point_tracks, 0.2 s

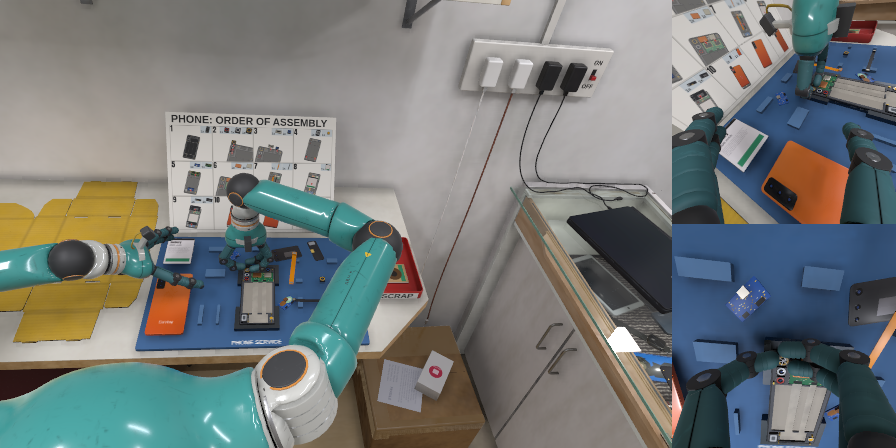R -210 106 1113, -10 74 66, 96 -10 25, 3, tips 0 -13 130, 12 3 128, -12 11 130. L -337 75 1033, 60 4 80, 54 71 -44, 126, tips 0 75 145, 12 -74 147, -12 -74 147. Base. Camera 849, 11 -75 -65
0: (244.9, 230.6, 1.034)
1: (241.6, 268.3, 1.110)
2: (251.4, 267.1, 1.116)
3: (0.000, -0.013, 0.130)
4: (0.012, 0.003, 0.128)
5: (-0.012, 0.011, 0.130)
10: (130.5, 257.9, 0.937)
11: (195.7, 282.6, 1.001)
12: (169.2, 233.1, 1.066)
13: (0.000, 0.075, 0.145)
14: (0.012, -0.074, 0.147)
15: (-0.012, -0.074, 0.147)
base: (0.000, 0.000, 0.000)

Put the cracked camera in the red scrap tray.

0: (245.6, 230.0, 1.033)
1: (242.8, 267.7, 1.110)
2: (251.4, 266.6, 1.115)
3: (0.000, -0.006, 0.126)
4: (0.012, 0.002, 0.128)
5: (-0.012, 0.004, 0.127)
10: (130.7, 258.0, 0.937)
11: (195.9, 282.7, 1.001)
12: (169.4, 233.2, 1.066)
